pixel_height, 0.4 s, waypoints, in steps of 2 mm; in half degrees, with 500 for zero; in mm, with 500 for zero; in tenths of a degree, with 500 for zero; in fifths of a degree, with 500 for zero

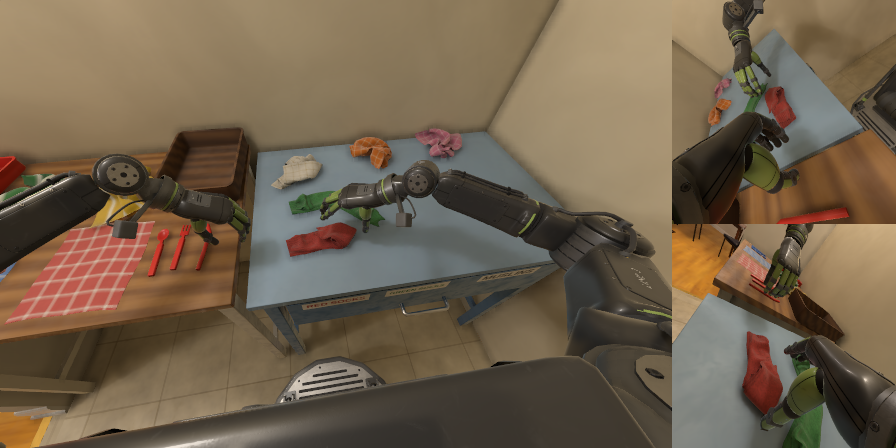R 23 478 377, -24 97 4, -94 -25 22, 96, tips 15 -12 123, 21 104 125, 4 106 125, -13 107 122, -27 102 103. L -253 451 307, 0 100 -1, -97 -1 -23, 44, tips 15 -17 124, 21 -76 126, 4 -76 125, -13 -77 122, -28 -79 109. Base. Head -8 52. Camera 1374, 0 79 61, 100 0 0

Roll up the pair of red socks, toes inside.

R336221446498508490500t500500500i500502500m500500500r500500500l500502499 L227237462500500500501t499500500i500500500m500500500r500500500 B500500500
